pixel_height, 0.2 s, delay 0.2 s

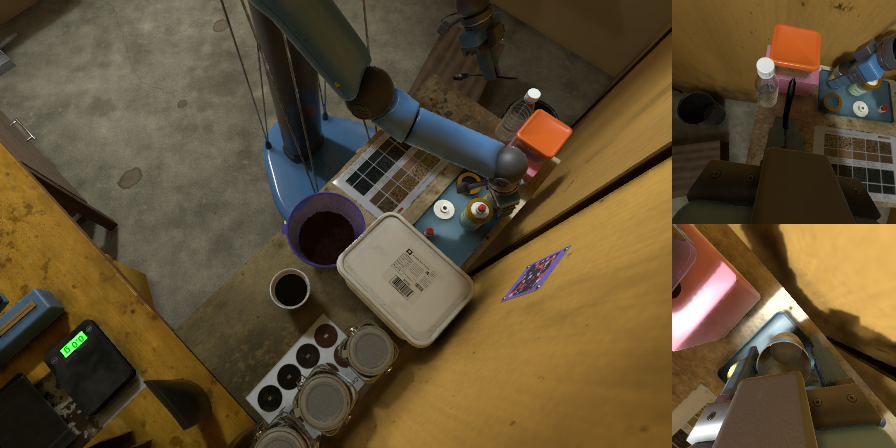R 415 906 384, 30 95 7, 24 0 -97, 72. L 376 753 653, 46 77 -45, -69 0 -72, 6. Base. Camera 952, 0 94 33, 100 0 0

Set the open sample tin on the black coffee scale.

R497199046500500500476 L490072200500500500494
